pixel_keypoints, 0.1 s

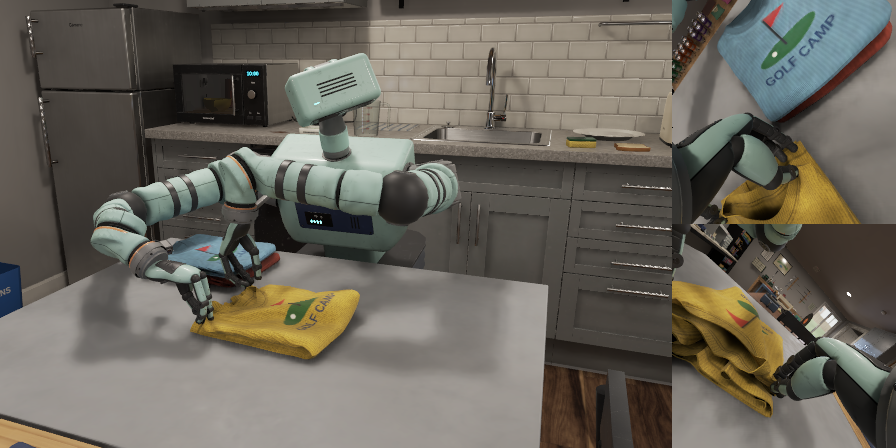R -216 151 943, 38 92 12, 78 -25 -57, 0, tips 12 36 105, 18 43 106, 4 33 102. L -158 101 1085, 48 87 7, 83 -43 -36, 13, tips 9 -27 103, 22 -52 107, 2 -53 107. Base. Camera 1242, 0 -96 -28

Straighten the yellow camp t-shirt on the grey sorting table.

R339536500t506536477i496475485m501493495 L390488493429566494405581500t501512500i499489499m501491499 B500500500
